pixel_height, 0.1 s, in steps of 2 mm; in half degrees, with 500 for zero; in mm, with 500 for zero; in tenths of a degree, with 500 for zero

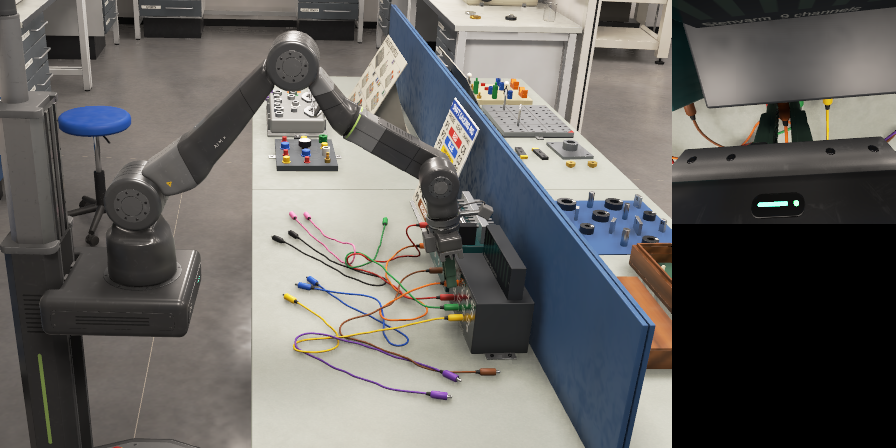R 267 839 1589, 19 98 1, 9 0 -100, 12. Base. Camera 1786, 1 41 91, 100 -3 0

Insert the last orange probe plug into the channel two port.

R448278474500500500512 B500500500
